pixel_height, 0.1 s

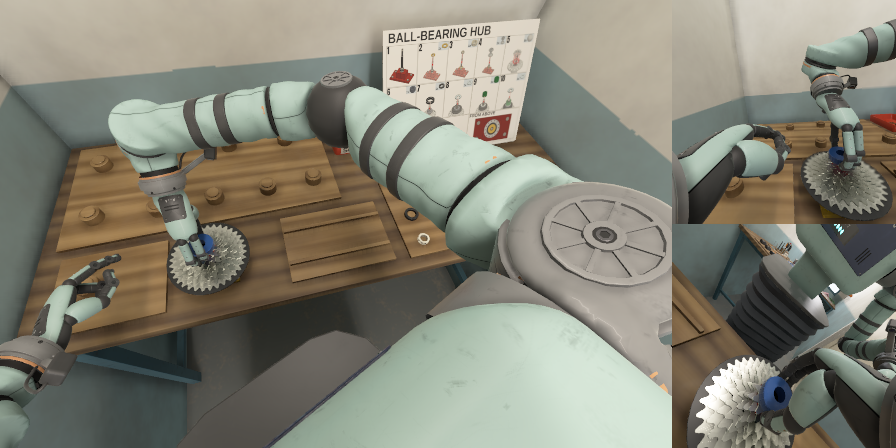R -222 478 251, 0 100 1, 29 1 -96, 39, tips 12 13 104, 18 64 105, 3 65 106. L -295 442 152, 46 71 53, 61 18 -77, 0, tips 27 -66 80, 24 -92 102, 4 -34 54. Base. Camera 578, 4 84 54, 100 -5 0

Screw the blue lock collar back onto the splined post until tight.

R200243100500553501484t502514498i499492498m500495498 L126289137t500500500i500501500m500500500 B500500500
